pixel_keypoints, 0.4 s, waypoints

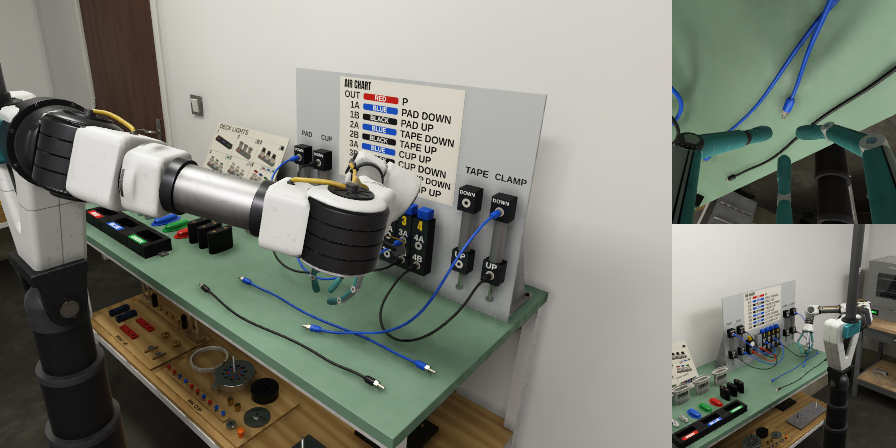R -20 149 1095, -47 75 47, -47 24 -85, 30, tips 0 -21 200, 19 11 200, -18 11 200. Base. Camera 668, 1 -92 -38

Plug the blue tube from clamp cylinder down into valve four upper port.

R505572527481623520474636524t500500500i499500500m500499500 B500500500
